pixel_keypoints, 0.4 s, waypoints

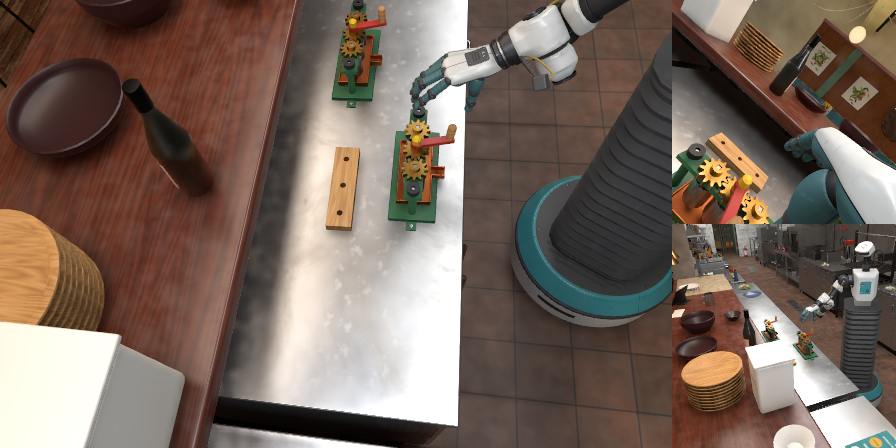R 218 -244 1037, -27 46 84, -96 -2 -29, 96, tips 16 -12 123, 21 106 124, 4 106 125, -12 107 122, -27 101 104. Base. Camera 1078, -11 -44 -89

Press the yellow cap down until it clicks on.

done
